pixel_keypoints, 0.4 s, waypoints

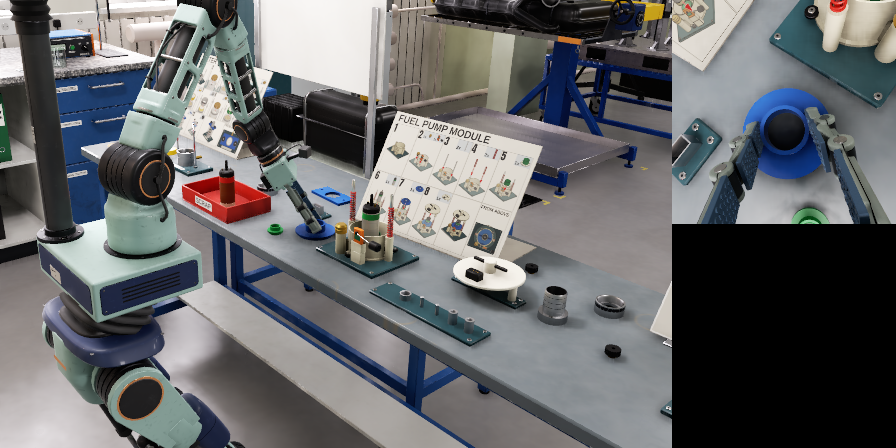R -56 -11 1785, 51 79 35, 3 39 -92, 48. Base. Camera 725, 2 -92 -39

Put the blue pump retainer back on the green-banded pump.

R451415492476468490476481495 B500500500
